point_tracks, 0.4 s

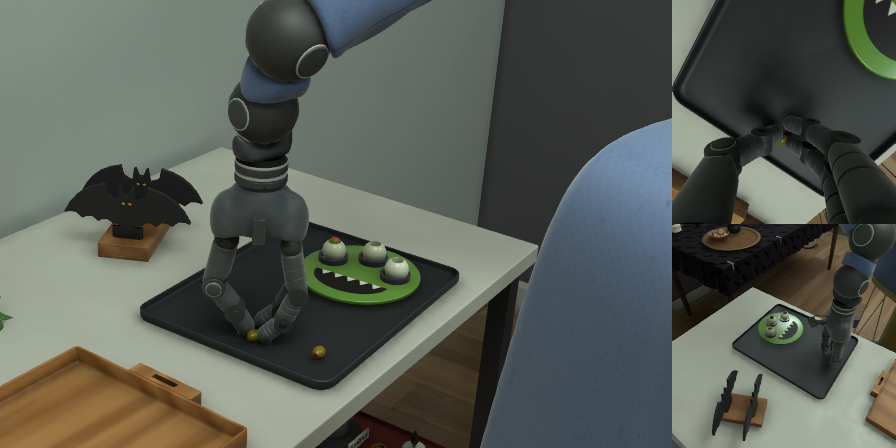R -95 113 1279, -6 91 42, 100 4 6, 1, tips 0 -13 177, 15 9 177, -15 13 179. Camera 670, 6 -91 -42
0: (258.2, 226.9, 1.229)
1: (246.0, 317.8, 1.278)
2: (263.8, 318.4, 1.280)
3: (0.000, -0.013, 0.177)
4: (0.015, 0.009, 0.177)
5: (-0.015, 0.013, 0.179)

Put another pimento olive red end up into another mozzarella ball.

0: (281.3, 197.7, 1.245)
1: (268.3, 288.9, 1.294)
2: (283.1, 292.9, 1.287)
3: (0.000, -0.007, 0.175)
4: (0.015, 0.008, 0.177)
5: (-0.015, 0.007, 0.178)
